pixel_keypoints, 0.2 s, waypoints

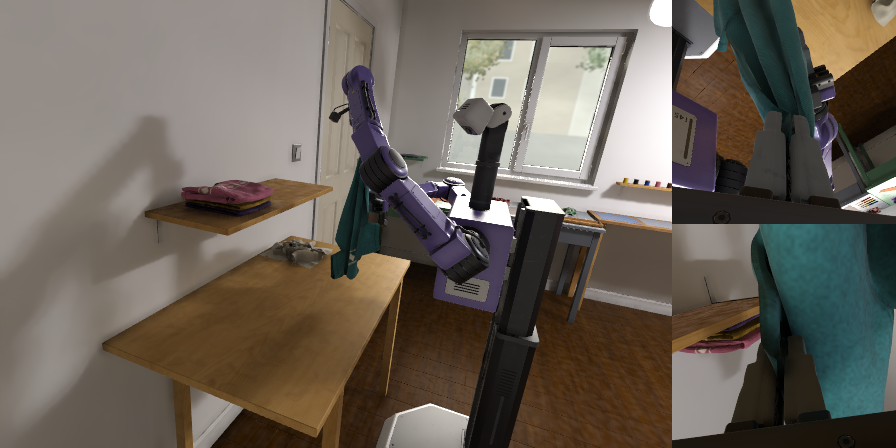R 74 -49 1291, -73 28 -62, 68 27 -68, 9. L 89 -239 1161, 13 80 58, -28 -53 80, 7. Base. Camera 638, 7 -95 -29

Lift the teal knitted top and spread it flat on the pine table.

R541454494519470491522472498 L521333482523388481526390487 B500500500
